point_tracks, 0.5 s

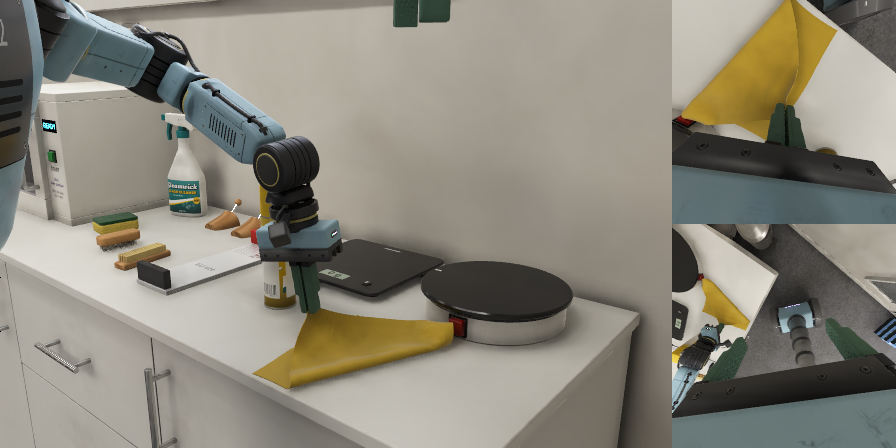R 64 -168 490, 1 96 27, 6 27 -96, 110. L -38 116 920, 15 95 26, -91 2 42, 2. Camera 432, -1 -96 -27
0: (421.6, -166.0, 0.457)
1: (403.8, 12.3, 0.553)
2: (435.1, 2.7, 0.428)
10: (295.7, 224.2, 0.889)
11: (302.4, 302.2, 0.925)
12: (315.6, 302.6, 0.915)

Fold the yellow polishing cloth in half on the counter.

0: (421.9, -165.9, 0.457)
1: (404.1, 12.4, 0.552)
2: (435.6, 2.8, 0.428)
10: (251.6, 256.4, 0.852)
11: (264.2, 336.6, 0.886)
12: (278.6, 334.1, 0.884)
